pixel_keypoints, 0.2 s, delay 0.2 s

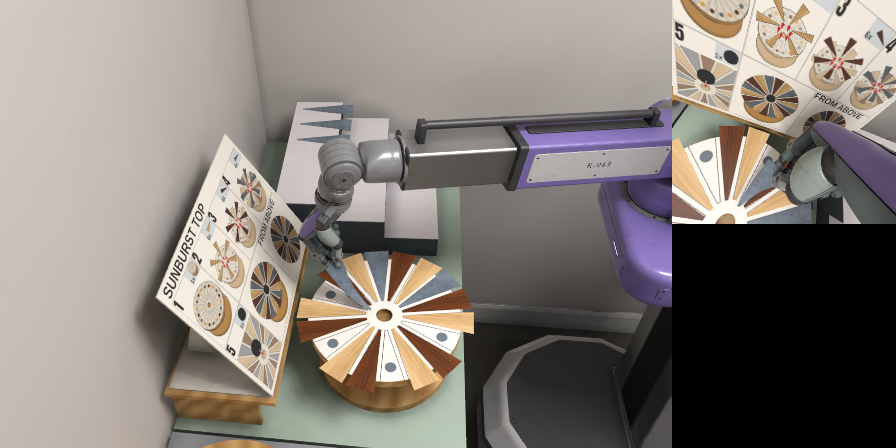R -5 73 1192, 41 78 47, -79 5 61, 0, tips 15 42 121, 24 53 120, 5 53 122, -8 28 65, -16 31 56. Base. Camera 1109, -4 -72 -69

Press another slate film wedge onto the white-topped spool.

R463485512495558512487559512t502513494i498493497m500493497r500500499l501500501
